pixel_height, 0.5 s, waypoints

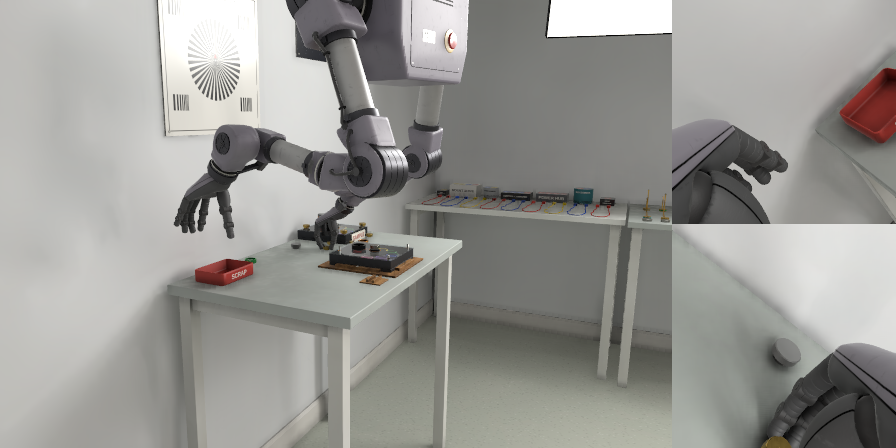R -34 418 1815, 0 100 0, -88 0 48, 18, tips 15 29 125, 22 62 126, 5 63 125, -11 40 66, -27 38 59. L -276 243 1213, 0 100 0, 78 0 -63, 96, tips 15 12 123, 26 -105 124, 5 -107 125, -16 -106 122, -40 -102 103. Base. Camera 434, 0 19 98, 100 0 0

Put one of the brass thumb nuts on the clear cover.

R327240030500496500483t502516495i499492498m500493497r500500495l500500497 Lt500500500m500500500r500500500 B500500500
